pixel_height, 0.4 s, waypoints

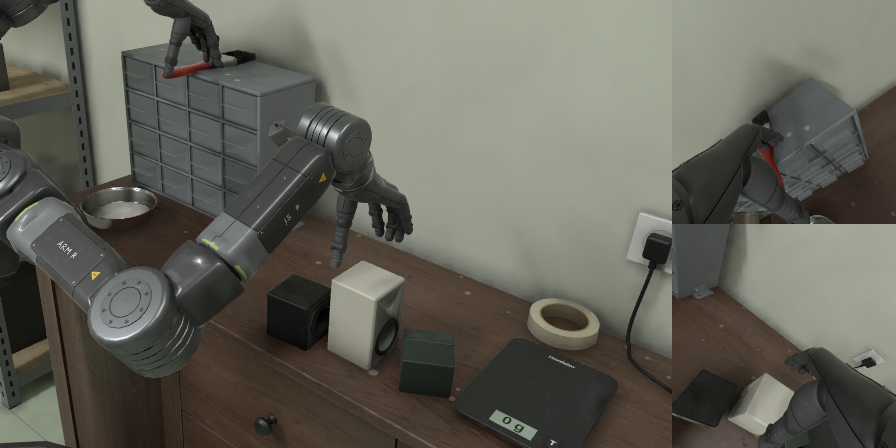R 64 481 875, -1 100 0, 61 0 79, 96, tips 15 -12 123, 21 106 124, 4 106 125, -13 107 122, -28 104 102. L -247 338 1272, 0 100 0, -61 0 -79, 96, tips 15 12 123, 21 -106 124, 4 -106 125, -13 -107 122, -28 -104 102. Camera 664, 3 46 89, 100 -6 0

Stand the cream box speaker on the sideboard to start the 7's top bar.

R369256167500500499500 L192064326500500500500
